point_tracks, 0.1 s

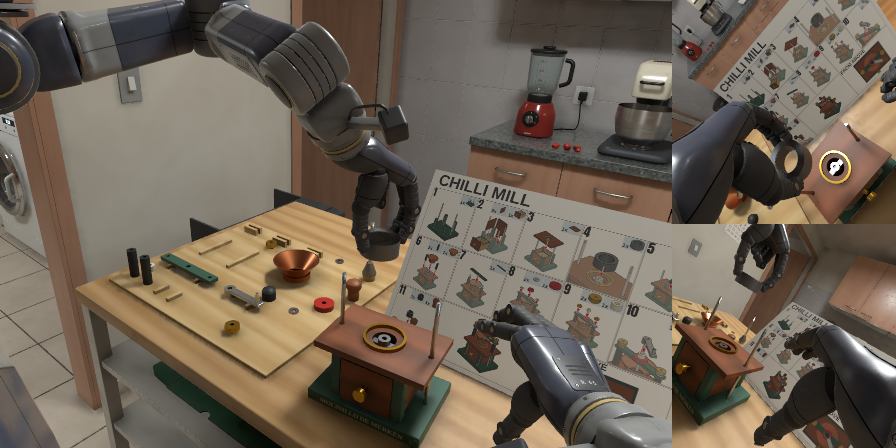R 172 166 527, -19 43 88, 3 -90 44, 96, tips 15 -12 123, 21 106 124, 4 106 125, -13 107 122, -28 104 102. L 59 16 620, -4 91 41, -78 23 -59, 42, tips 15 -17 124, 23 -74 126, 6 -74 125, -10 -43 56, -22 -41 51. Base. Camera 1392, 3 -92 -40
0: (561.8, 356.4, 0.421)
1: (501.5, 436.0, 0.501)
2: (488.9, 324.2, 0.553)
3: (0.015, -0.012, 0.123)
4: (0.021, 0.106, 0.124)
5: (0.004, 0.106, 0.125)
6: (-0.013, 0.107, 0.122)
7: (-0.028, 0.104, 0.102)
10: (389.3, 143.0, 0.572)
11: (363.1, 241.6, 0.602)
12: (398.5, 229.7, 0.639)
13: (0.015, -0.017, 0.124)
14: (0.023, -0.074, 0.126)
15: (0.006, -0.074, 0.125)
16: (-0.010, -0.043, 0.056)
17: (-0.022, -0.041, 0.051)
base: (0.000, 0.000, 0.000)

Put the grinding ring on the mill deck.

0: (561.5, 356.4, 0.421)
1: (501.3, 436.1, 0.501)
2: (488.7, 324.4, 0.553)
10: (399.3, 167.4, 0.574)
11: (378.2, 263.2, 0.609)
12: (403.6, 252.6, 0.637)
13: (0.017, -0.032, 0.121)
14: (0.023, -0.066, 0.124)
15: (0.006, -0.067, 0.123)
17: (-0.021, -0.041, 0.051)
